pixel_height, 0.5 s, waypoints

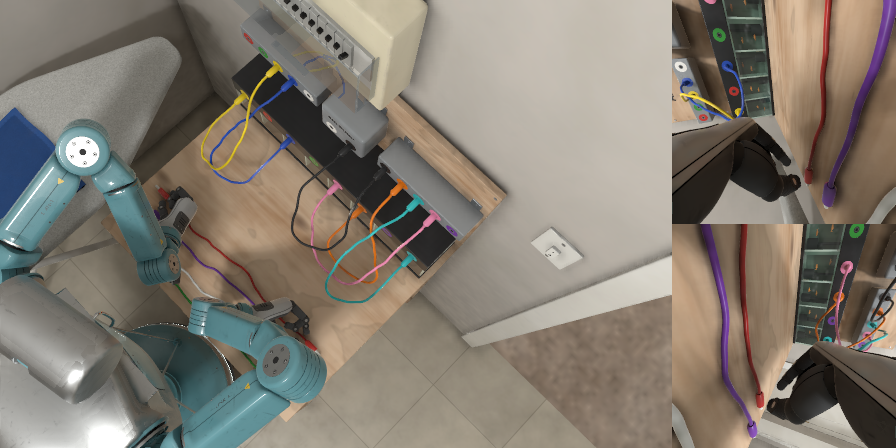R -77 1445 105, 57 61 -55, 72 -4 70, 7, tips 15 31 124, 16 62 125, 6 44 74. L -380 1444 411, -53 61 58, -72 3 -70, 8, tips 15 -31 124, 15 -63 125, 6 -44 74. Base. Camera 1486, 0 97 24, 100 0 0

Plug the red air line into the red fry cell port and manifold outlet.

R303338010500499500493t500507500i500495500m500500500 L169199011500500500492t500494500i501507500m499500500
